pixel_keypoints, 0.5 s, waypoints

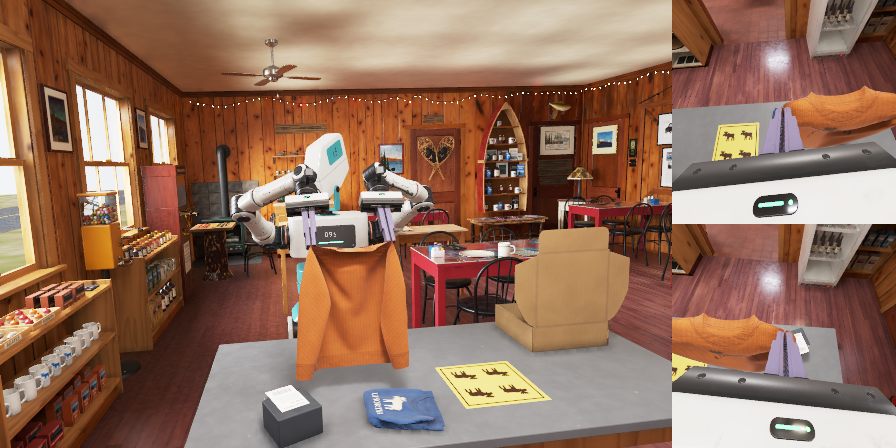R -70 56 1239, 11 81 -58, -99 10 -6, 4. L 155 45 1268, 12 80 -59, -98 1 -18, 4. Base. Camera 672, -4 -99 -13

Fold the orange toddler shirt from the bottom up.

R471478500477528500471529500 L545474500549522501554522499 B500500500
